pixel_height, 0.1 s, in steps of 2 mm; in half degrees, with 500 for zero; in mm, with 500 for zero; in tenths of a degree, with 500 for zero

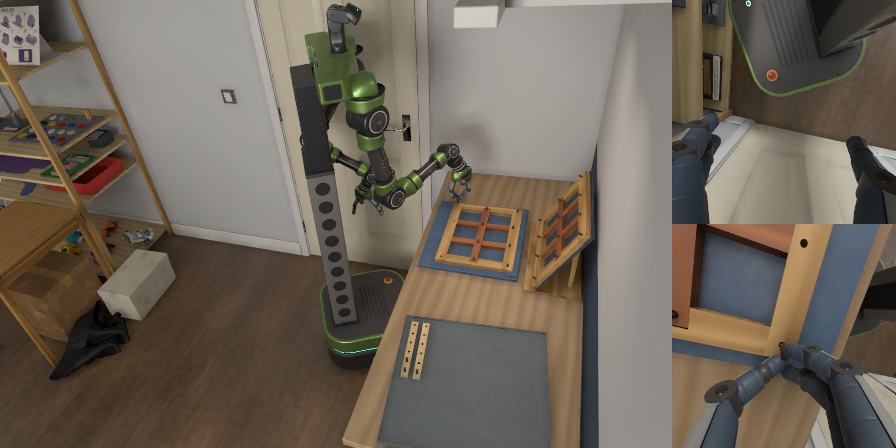R 382 1346 1890, -11 99 -5, -99 -11 2, 0, tips 0 -7 145, 12 9 147, -12 4 145. L -40 1521 2088, 7 100 -2, -96 7 27, 126, tips 0 75 145, 12 -74 147, -12 -74 147. Base. Camera 2205, -8 60 80, 99 13 0

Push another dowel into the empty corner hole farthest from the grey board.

R458198424499500501500t500505498i500490496m500499500 L366211342500500500500
